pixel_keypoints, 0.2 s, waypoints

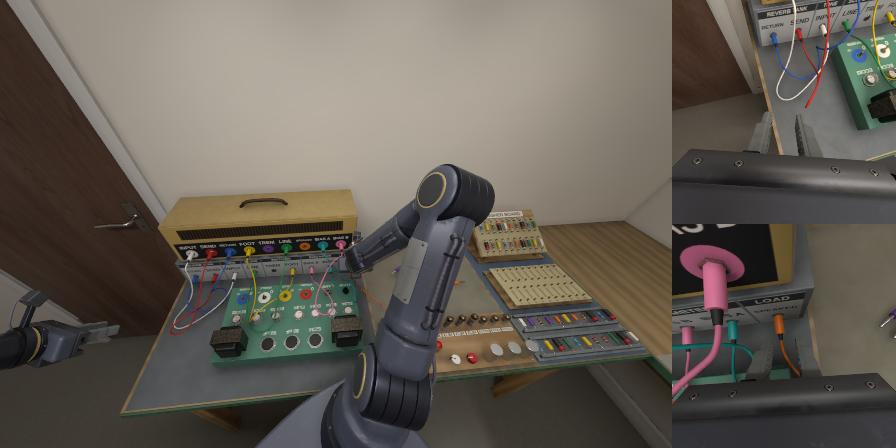R 60 164 833, -3 31 95, 100 -3 4, 28. L -564 257 550, 14 22 97, 97 16 -18, 28. Base. Head -40 41. Camera 760, 0 -75 -66

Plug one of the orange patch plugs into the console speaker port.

R523545462515556468527557462 L201676500 B500500500
